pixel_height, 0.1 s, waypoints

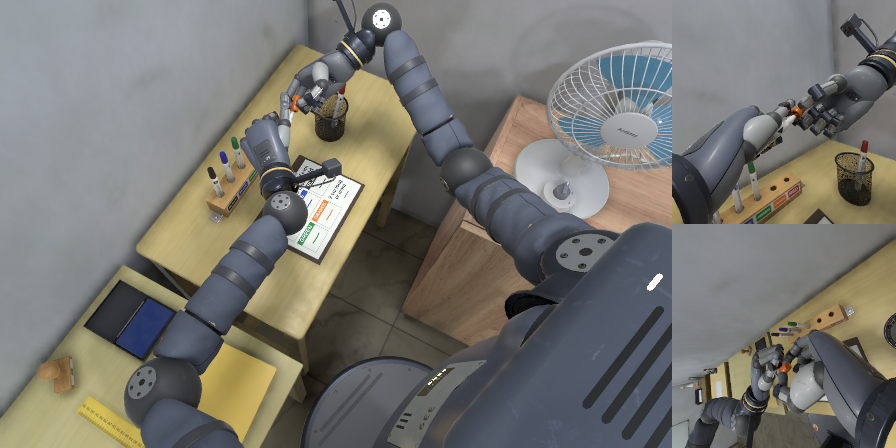R -54 620 527, -40 10 -91, -66 66 36, 2, tips 18 34 105, 18 58 108, 6 44 70, -10 40 62, -21 40 56. L -82 677 535, 12 62 78, 56 60 -57, 0, tips 63 -91 87, 22 -43 68, 5 -48 61, -13 -44 54, -29 -45 53. Base. Camera 869, 3 90 44, 100 -4 0

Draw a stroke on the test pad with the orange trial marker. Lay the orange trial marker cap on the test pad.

R296103253500501500498t500502499i501496498m500500496r500500497l500500497 L280125192500500500500t500501501i501497495m500497499r500499499l500500500 B500500500
